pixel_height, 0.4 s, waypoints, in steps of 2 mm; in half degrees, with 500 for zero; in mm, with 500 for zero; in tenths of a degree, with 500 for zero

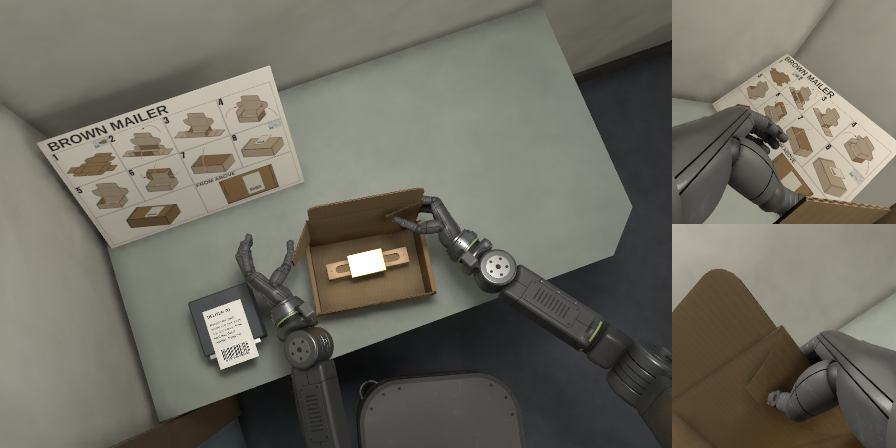R 121 1175 242, -98 17 7, 7 0 100, 4, tips 12 29 104, 18 46 104, 2 45 103, -10 46 102, -24 47 92. L -115 1174 186, 12 17 98, 99 0 -12, 62, tips 13 -1 104, 18 -76 106, 4 -76 105, -11 -77 102, -23 -78 90. Base. Camera 2092, 1 98 19, 100 -1 0

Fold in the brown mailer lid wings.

R397212458500501500496t499526488i499487494m502488492r501497498l502497499 L281248460500504500504t501503501i500497500m500498500r500497500l500498500 B500500500
